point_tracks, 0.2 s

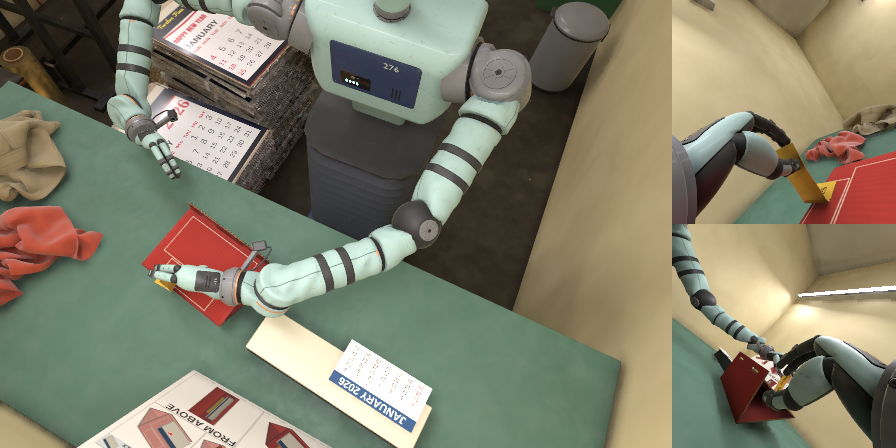R -342 -110 942, 49 85 18, 28 4 -96, 34, tips 13 16 105, 18 63 106, 3 62 106. L -299 89 802, -75 2 66, 65 16 74, 24, tips 12 -27 105, 18 -63 104, 9 -66 105. Base. Camera 904, 2 -44 -90
0: (142.1, 121.2, 0.921)
1: (175.1, 172.4, 0.968)
2: (173.4, 170.5, 0.917)
3: (0.013, 0.016, 0.105)
4: (0.018, 0.063, 0.106)
5: (0.003, 0.062, 0.106)
10: (207.2, 276.1, 0.723)
11: (181.2, 273.2, 0.819)
12: (158.5, 271.4, 0.786)
13: (0.012, -0.027, 0.105)
14: (0.018, -0.063, 0.104)
15: (0.009, -0.066, 0.105)
base: (0.000, 0.000, 0.000)

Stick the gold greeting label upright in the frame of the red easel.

0: (139.9, 137.3, 0.918)
1: (174.2, 187.5, 0.956)
2: (171.1, 186.1, 0.911)
3: (0.013, 0.024, 0.103)
4: (0.018, 0.056, 0.104)
5: (0.003, 0.061, 0.105)
10: (207.3, 276.3, 0.723)
11: (181.3, 273.3, 0.819)
12: (158.5, 271.4, 0.786)
13: (0.012, -0.028, 0.105)
14: (0.016, -0.065, 0.104)
15: (0.011, -0.065, 0.105)
